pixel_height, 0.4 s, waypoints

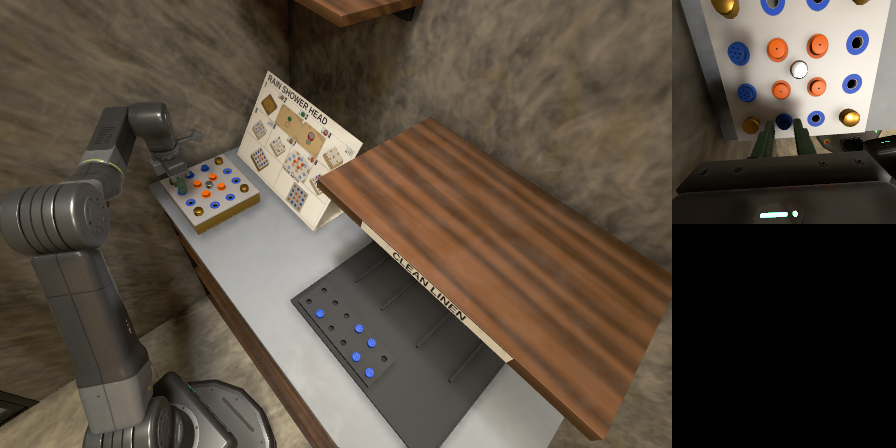R -381 728 658, 0 100 0, 67 0 -74, 27. Base. Camera 803, 8 79 60, 100 -10 0

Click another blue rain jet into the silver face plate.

R179184078500500500482 B500500500
